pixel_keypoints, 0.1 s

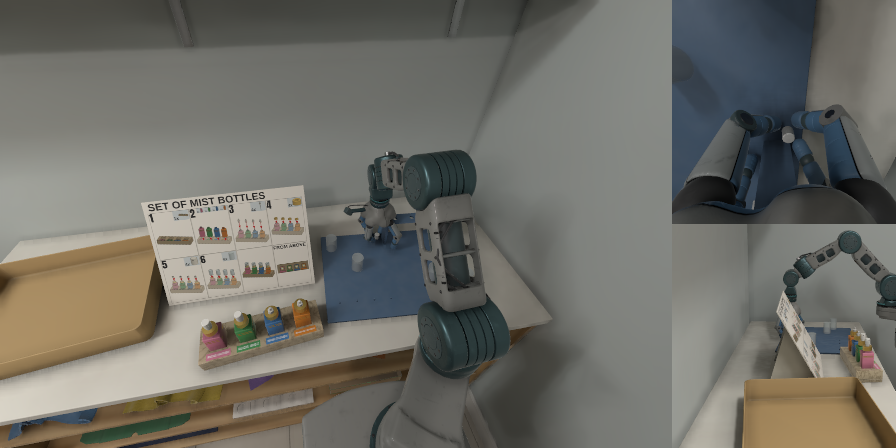R 138 39 947, 4 66 75, 62 -60 50, 30, tips 0 -18 158, 26 0 157, 0 31 158, -70 0 158. Base. Camera 717, 0 -72 -70

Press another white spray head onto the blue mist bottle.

R541479501536521504541510498t500504500i500500500m500497500r500500500 B500500500
